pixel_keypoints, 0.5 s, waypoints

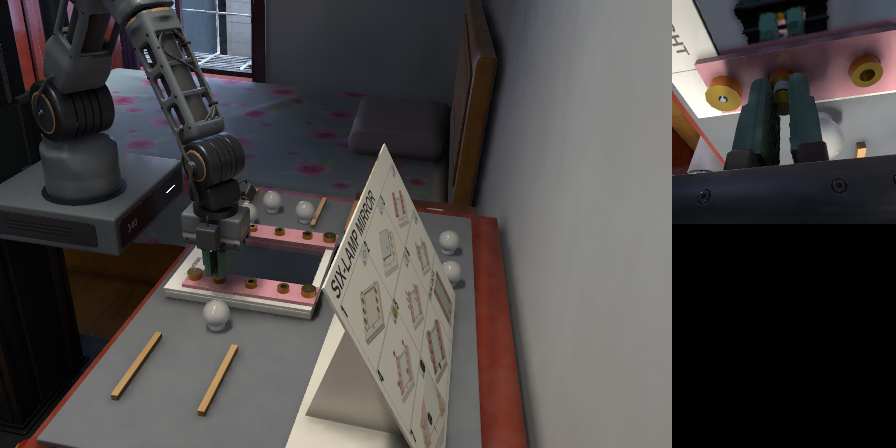R -194 69 974, -6 88 47, 98 13 -13, 11. Base. Camera 599, 6 -88 -47

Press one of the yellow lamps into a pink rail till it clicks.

R381468502376562502390566502 B500500500
